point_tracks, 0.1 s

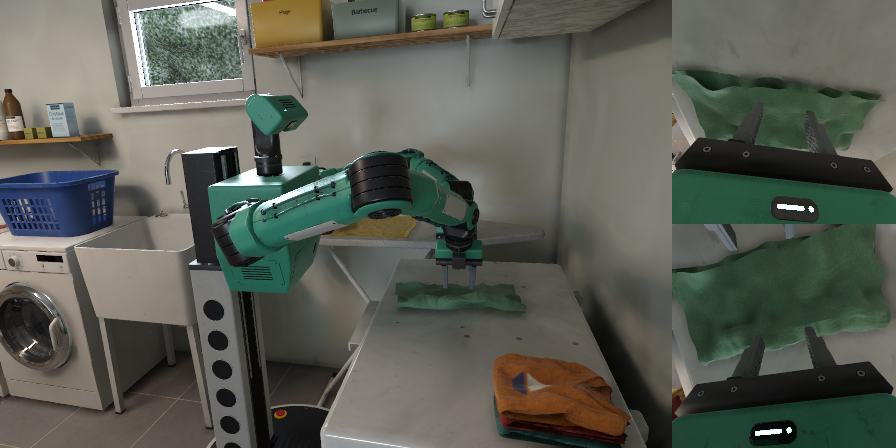R 317 153 1188, 13 85 51, 97 0 -25, 54. L 341 120 1306, 0 100 2, 97 1 -25, 54. Base. Camera 551, -6 -96 -26
0: (457.8, 243.6, 1.126)
1: (442.9, 281.5, 1.197)
2: (472.5, 282.4, 1.178)
10: (455.2, 223.1, 1.304)
11: (468.4, 265.6, 1.297)
12: (441.5, 264.9, 1.315)
base: (0.000, 0.000, 0.000)

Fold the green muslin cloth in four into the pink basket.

0: (458.3, 259.6, 1.132)
1: (443.5, 296.4, 1.203)
2: (472.9, 297.5, 1.184)
10: (454.7, 238.1, 1.299)
11: (468.1, 280.9, 1.292)
12: (441.1, 280.0, 1.310)
